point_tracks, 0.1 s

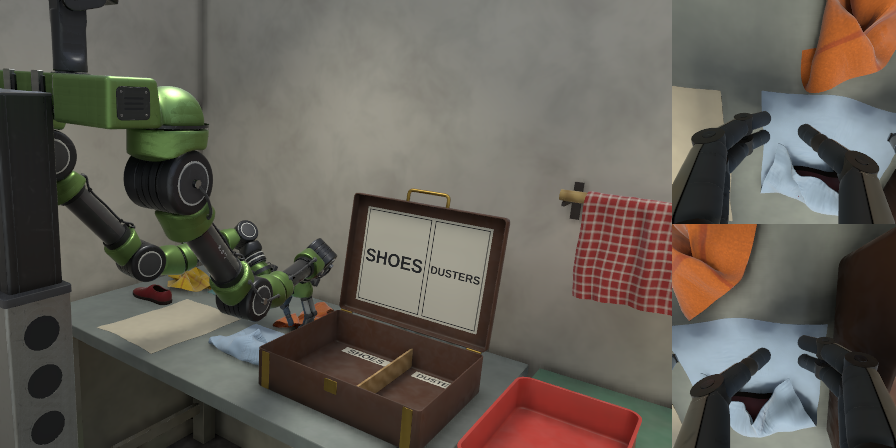R -115 292 1717, -5 97 23, 81 18 -56, 29, tips 0 -23 145, 12 23 146, -12 22 146. L -240 264 1806, -5 97 23, 81 17 -56, 29, tips 0 24 145, 12 -23 146, -12 -22 146. Base. Camera 1532, 5 -97 -23
0: (297.7, 283.6, 1.690)
1: (289.7, 320.0, 1.731)
2: (302.6, 324.6, 1.703)
3: (0.000, -0.023, 0.145)
4: (0.012, 0.023, 0.146)
5: (-0.012, 0.022, 0.146)
10: (258.4, 271.4, 1.779)
11: (263.5, 310.4, 1.792)
12: (251.7, 306.3, 1.820)
13: (0.000, 0.024, 0.145)
14: (0.012, -0.023, 0.146)
15: (-0.012, -0.022, 0.146)
base: (0.000, 0.000, 0.000)

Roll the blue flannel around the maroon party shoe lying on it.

0: (298.4, 288.7, 1.695)
1: (290.4, 324.9, 1.736)
2: (303.6, 329.5, 1.708)
3: (0.000, -0.024, 0.146)
4: (0.012, 0.023, 0.147)
5: (-0.012, 0.023, 0.147)
10: (259.3, 275.9, 1.790)
11: (263.3, 314.3, 1.806)
12: (253.7, 310.9, 1.828)
13: (0.000, 0.020, 0.144)
14: (0.012, -0.021, 0.146)
15: (-0.012, -0.020, 0.146)
